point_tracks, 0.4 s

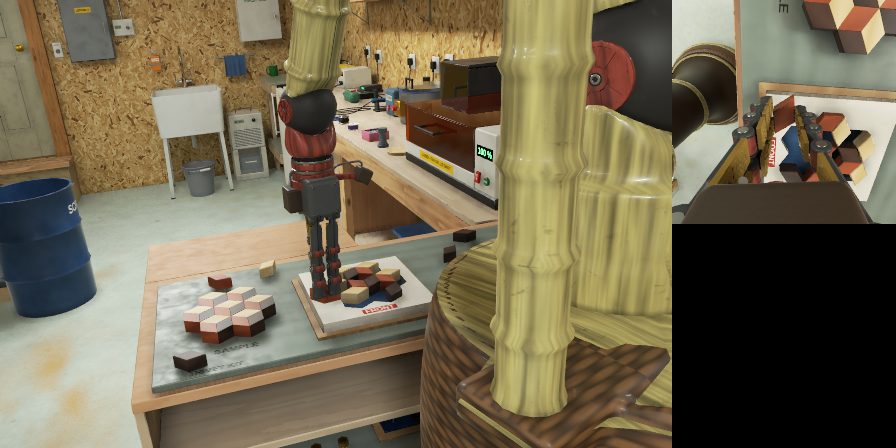R -22 91 900, 7 93 35, -37 -30 88, 24. Base. Camera 499, -7 -93 -35
0: (315.3, 209.3, 0.858)
1: (326.0, 285.0, 0.881)
2: (316.4, 274.2, 0.920)
base: (0.000, 0.000, 0.000)

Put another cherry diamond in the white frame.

0: (351.6, 200.5, 0.886)
1: (357.5, 273.3, 0.912)
2: (354.9, 264.4, 0.944)
